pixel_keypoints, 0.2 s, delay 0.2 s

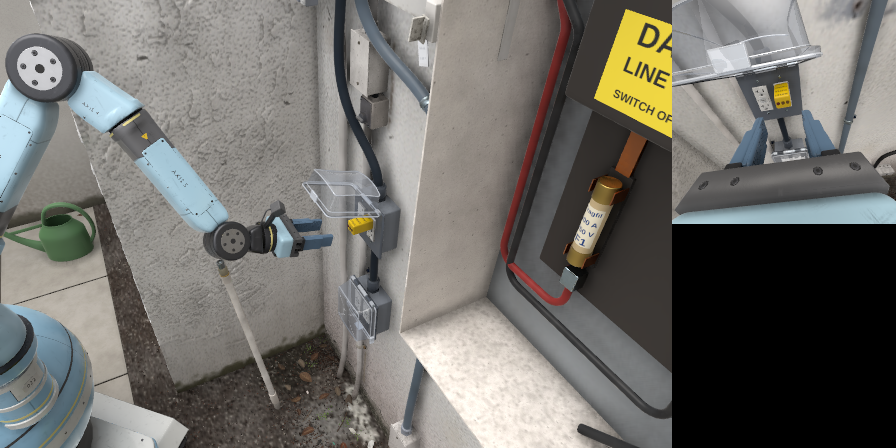R -34 20 1153, 86 -7 50, 44 58 -69, 50. Camera 1748, 0 -76 -65

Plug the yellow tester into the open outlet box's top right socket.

R410529482454509483467537483
